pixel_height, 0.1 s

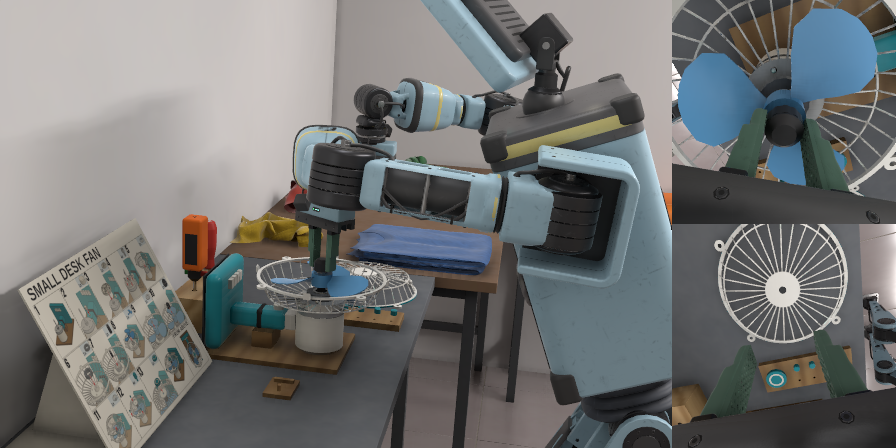R 95 502 2146, 0 100 1, 98 0 -20, 52. L 1 552 1776, 0 100 0, -73 0 69, 31. Base. Camera 734, 1 26 97, 100 -5 0

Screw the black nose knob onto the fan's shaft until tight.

R367193232 L322261182500502500494 B500500500
